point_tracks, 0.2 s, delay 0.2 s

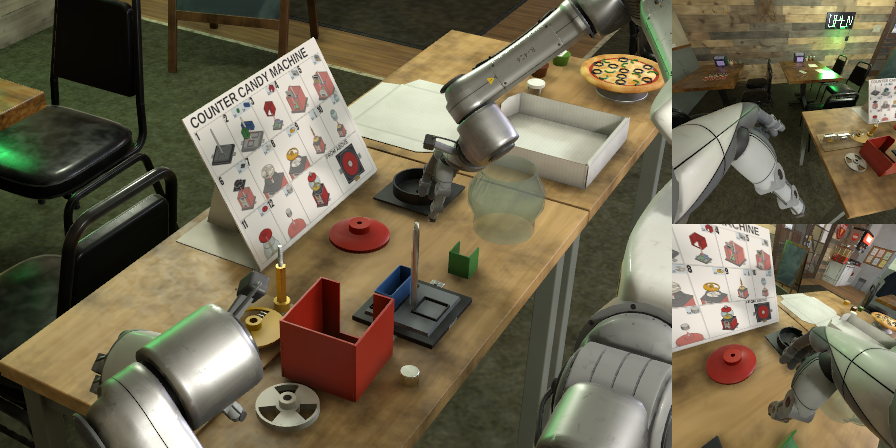R 167 -39 1894, -30 81 51, 0 -53 85, 61, tips 12 12 134, 25 90 135, 6 90 135, -11 90 131. L -151 161 1049, 22 44 87, 91 22 -34, 104, tips 9 10 133, 25 -112 135, 6 -113 135, -11 -113 131. Base. Camera 1092, 0 -84 -54
0: (453.1, 143.8, 1.833)
1: (430.8, 212.9, 1.859)
2: (427.2, 189.4, 1.928)
3: (0.012, 0.012, 0.134)
4: (0.025, 0.090, 0.135)
5: (0.006, 0.090, 0.135)
6: (-0.011, 0.090, 0.131)
10: (134.4, 345.0, 0.945)
11: (237.1, 403.3, 1.028)
12: (128.4, 369.6, 1.071)
13: (0.009, 0.010, 0.133)
14: (0.025, -0.112, 0.135)
15: (0.006, -0.113, 0.135)
16: (-0.011, -0.113, 0.131)
base: (0.000, 0.000, 0.000)

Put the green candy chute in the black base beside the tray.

0: (465.8, 148.0, 1.816)
1: (461.8, 221.6, 1.834)
2: (432.6, 201.2, 1.891)
3: (0.012, 0.013, 0.133)
10: (134.9, 344.7, 0.945)
11: (237.4, 403.0, 1.028)
12: (128.7, 369.4, 1.071)
